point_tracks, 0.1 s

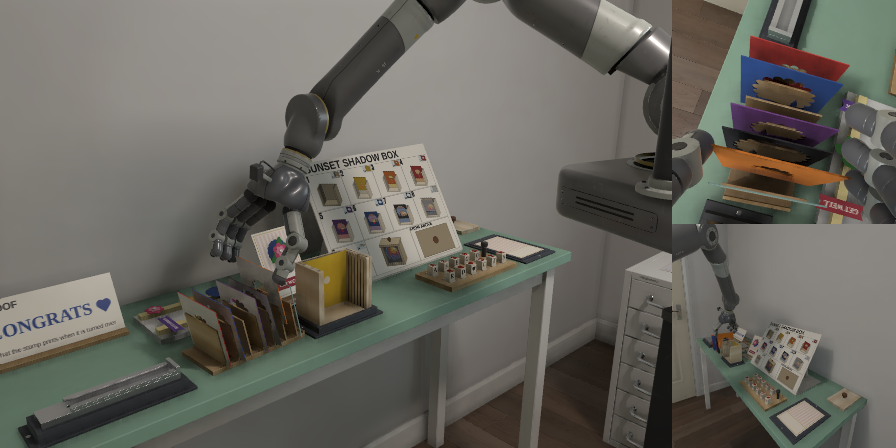R -149 62 1104, -39 92 -9, -80 -29 52, 104, tips 0 -69 176, 30 56 178, 0 58 178, -30 65 178. Camera 538, -1 -96 -29
0: (277.9, 196.3, 1.115)
1: (277.3, 269.7, 1.072)
2: (226.1, 247.3, 1.136)
3: (0.000, -0.069, 0.176)
4: (0.030, 0.056, 0.178)
5: (0.000, 0.058, 0.178)
6: (-0.030, 0.065, 0.178)

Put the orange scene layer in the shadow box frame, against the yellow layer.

0: (273.2, 169.7, 1.094)
1: (268.7, 242.1, 1.055)
2: (223.6, 223.3, 1.113)
3: (0.000, -0.064, 0.176)
5: (0.000, 0.057, 0.178)
6: (-0.030, 0.057, 0.178)
